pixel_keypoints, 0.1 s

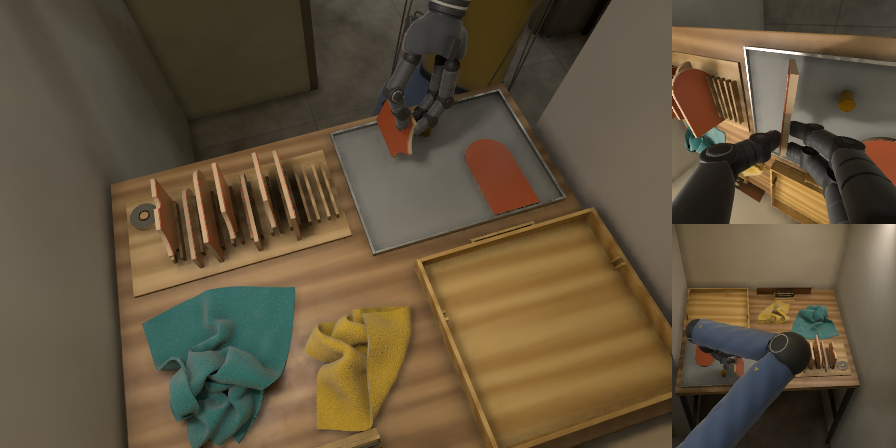R 133 -188 754, -21 79 57, 90 -8 44, 3, tips 0 -13 176, 15 13 178, -15 11 178. Base. Camera 711, -3 -43 -90

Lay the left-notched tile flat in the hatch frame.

R595243504569345506577344503t500521490i500482492m500483492
